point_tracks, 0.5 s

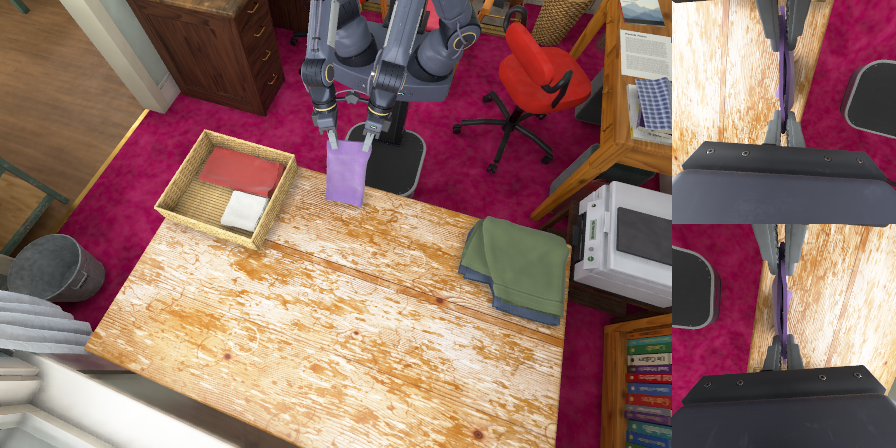R -4 -251 1029, 19 66 73, -7 75 -66, 7. L 95 -242 1021, -19 61 77, 23 -73 64, 7. Base. Camera 1837, -4 -41 -91
0: (325.4, 107.7, 0.942)
1: (334.0, 140.1, 1.038)
2: (333.4, 145.2, 1.021)
10: (376.9, 111.5, 0.929)
11: (366.4, 142.7, 1.030)
12: (364.9, 147.7, 1.013)
base: (0.000, 0.000, 0.000)

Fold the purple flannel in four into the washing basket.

0: (320.3, 100.1, 0.894)
1: (330.4, 130.7, 0.999)
2: (329.3, 137.1, 0.985)
10: (374.0, 106.0, 0.878)
11: (363.8, 134.8, 0.988)
12: (361.8, 141.1, 0.974)
